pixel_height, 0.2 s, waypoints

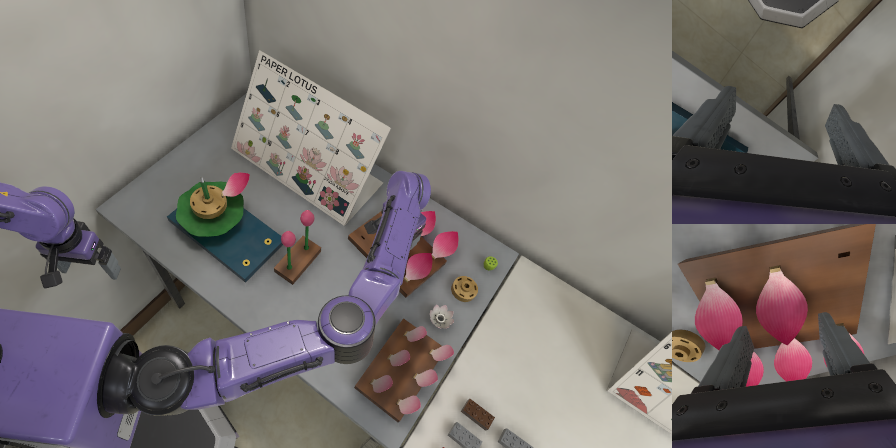R 228 982 584, 11 99 9, -66 0 75, 69. L -449 906 429, 0 100 0, -99 0 11, 94. Base. Camera 1085, 6 85 52, 100 -7 0

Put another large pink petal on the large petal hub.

R399234097500500499500 L088267179 B500500500
